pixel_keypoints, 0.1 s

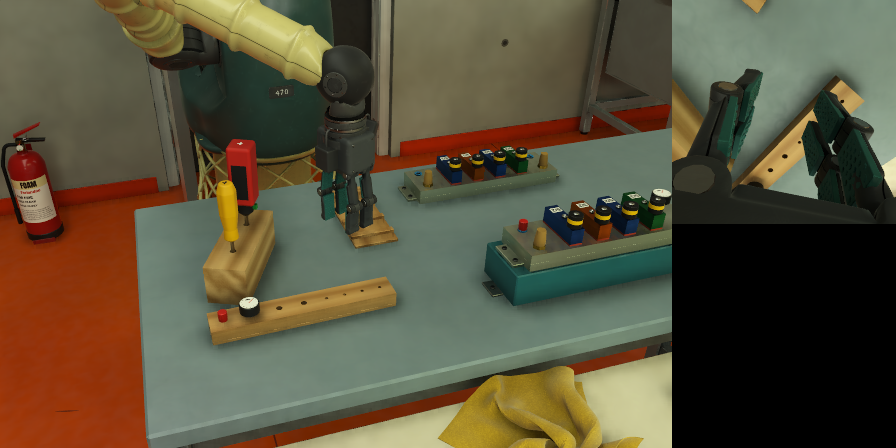R 18 -19 1087, 2 85 52, 63 39 -67, 48. Base. Camera 677, -2 -85 -52

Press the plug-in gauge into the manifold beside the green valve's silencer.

R482403473474490477495518472 B500500500
